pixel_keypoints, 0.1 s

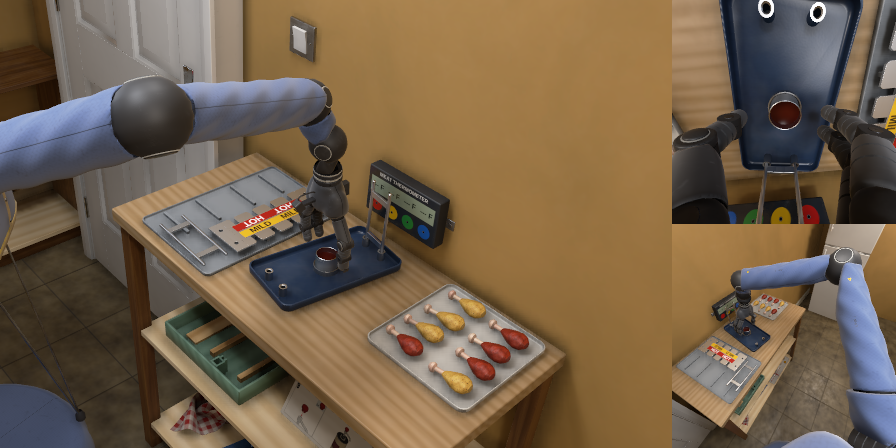R -18 45 1712, -1 77 63, -54 -53 65, 99, tips 0 -62 181, 15 59 182, -15 60 182. Base. Camera 1103, 6 -81 -58

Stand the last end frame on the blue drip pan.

R491464500513564490471498510t500472497i500532496m500531496
